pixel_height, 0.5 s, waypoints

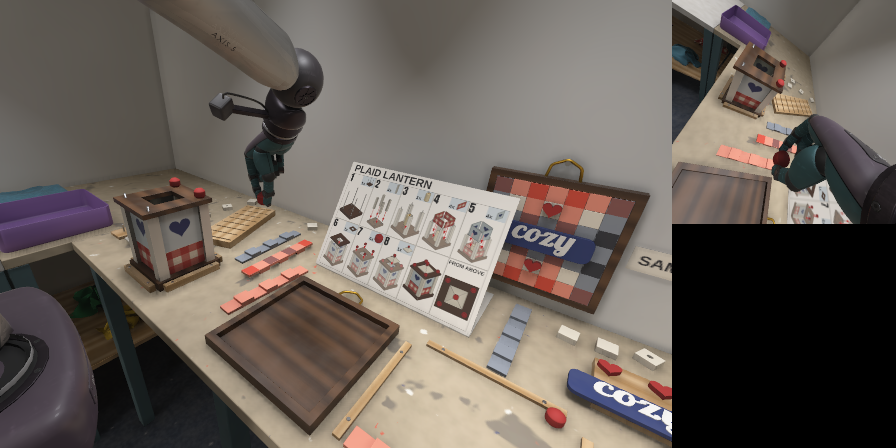R -132 207 574, 1 100 0, -58 1 82, 10, tips 15 28 124, 16 63 125, 7 44 64, -10 42 57, -22 42 52. Base. Camera 466, 2 41 91, 100 -4 0

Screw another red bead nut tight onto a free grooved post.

R195186252500415501490t501509498i502490497m500501499r500500500l500500500 B500500500
